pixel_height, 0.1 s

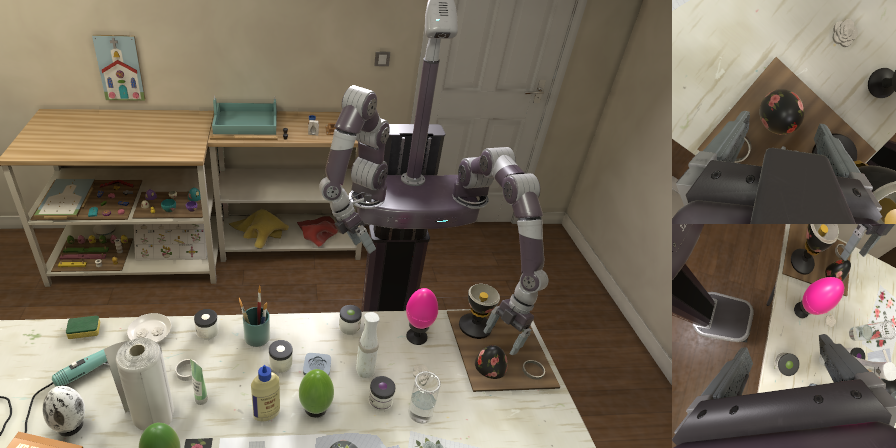R 144 1116 1404, 52 84 -15, 37 -38 -85, 94. L 575 1280 1160, -27 94 -19, -59 0 81, 94. Base. Camera 1407, 3 59 80, 100 -5 0

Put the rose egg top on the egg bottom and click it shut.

R363243290 L497345102499500500500 B500500500
